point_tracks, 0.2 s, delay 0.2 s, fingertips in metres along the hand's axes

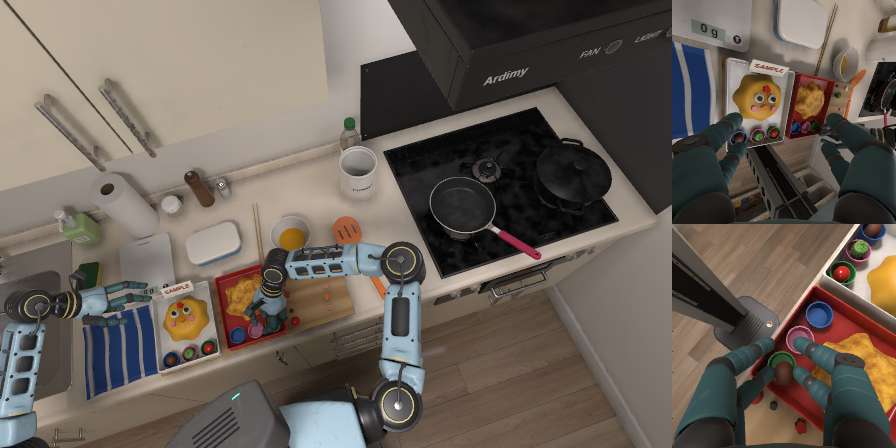R -196 269 1096, -24 76 61, -80 -50 31, 19, tips 18 -17 131, 19 18 131, -19 17 131, -19 -17 131. L -510 200 995, 52 16 84, 72 -61 -33, 86, tips 19 51 131, 19 -51 131, -19 -51 131, -19 51 131. Base. Camera 2061, -5 -45 -89
0: (270.1, 292.4, 1.023)
1: (269.3, 324.9, 1.090)
2: (258.8, 316.7, 1.102)
3 thumb: (0.018, -0.017, 0.131)
4 index: (0.019, 0.018, 0.131)
5 middle: (-0.019, 0.017, 0.131)
6 ring: (-0.019, -0.017, 0.131)
10: (80.7, 303.5, 0.894)
11: (143.2, 291.1, 0.978)
12: (119.7, 314.0, 1.013)
13 thumb: (0.019, 0.051, 0.131)
14 index: (0.019, -0.051, 0.131)
15 middle: (-0.019, -0.051, 0.131)
16 ring: (-0.019, 0.051, 0.131)
base: (0.000, 0.000, 0.000)

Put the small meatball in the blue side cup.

0: (230.3, 306.0, 1.028)
1: (236.3, 338.5, 1.092)
2: (224.5, 333.0, 1.101)
5 middle: (-0.019, 0.012, 0.129)
6 ring: (-0.019, -0.012, 0.130)
10: (80.4, 303.6, 0.894)
11: (142.9, 291.1, 0.978)
12: (119.4, 314.1, 1.013)
13 thumb: (0.019, 0.052, 0.131)
14 index: (0.019, -0.052, 0.131)
